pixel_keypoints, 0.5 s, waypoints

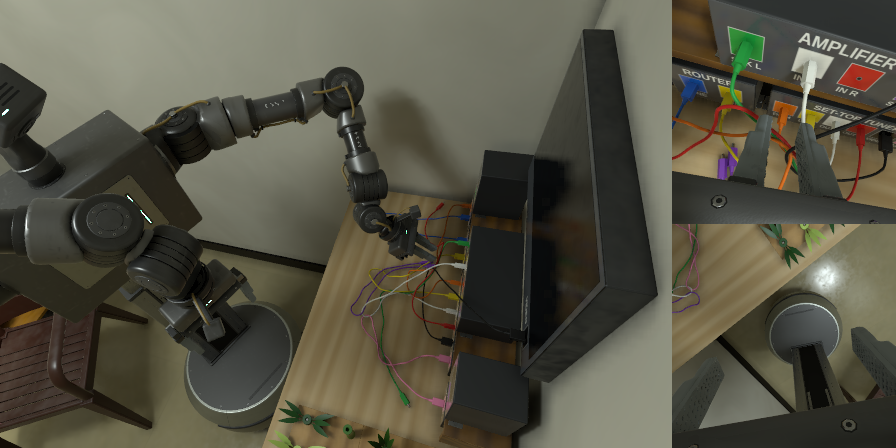R -196 169 677, 13 58 80, -66 66 -37, 110. L 254 77 1034, 82 46 33, -24 81 -54, 22. Base. Camera 1084, -13 -58 -80

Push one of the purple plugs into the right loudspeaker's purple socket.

R360598501416603501360686501 L533527628564555633564537632 B500500500
